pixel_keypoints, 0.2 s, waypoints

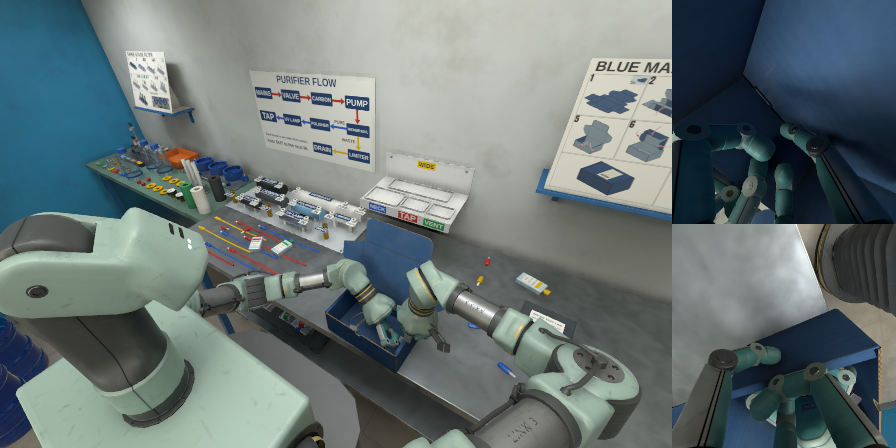R 196 294 790, 2 72 69, -100 -4 7, 14, tips 0 -13 139, -20 -10 95, -6 7 144. L 188 322 822, 63 76 -13, -28 39 88, 12, tips 0 4 149, 17 -9 109, -17 -9 108. Base. Camera 784, -8 -80 -59

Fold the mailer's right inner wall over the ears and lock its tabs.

R579631507576668505568667504t500511493i499504506m512486489 L536618506561671510569669498t500476482i500500500m500500500 B500500500
